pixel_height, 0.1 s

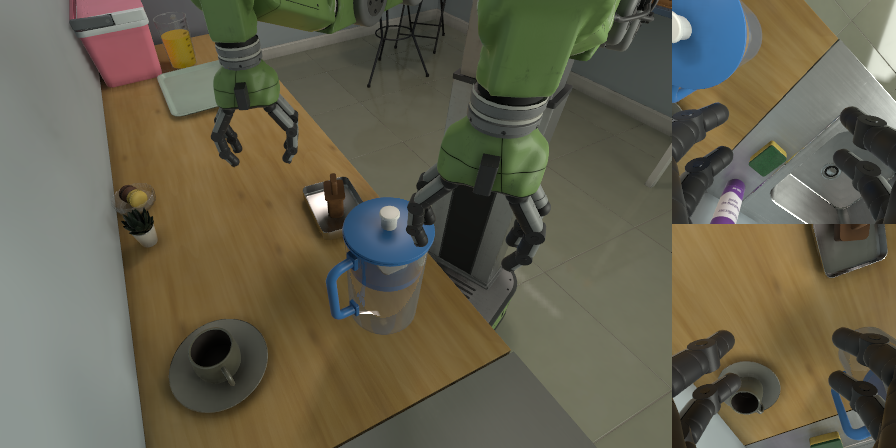R -142 379 547, 0 100 0, 100 0 4, 70, tips 19 -43 146, 18 43 146, -18 43 146, -18 -43 146. L 133 337 303, -1 100 0, 92 1 -39, 80, tips 18 48 146, 18 -48 147, -18 -48 147, -18 48 147. Base. Camera 657, -3 71 70, 100 5 0

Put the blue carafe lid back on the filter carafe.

done
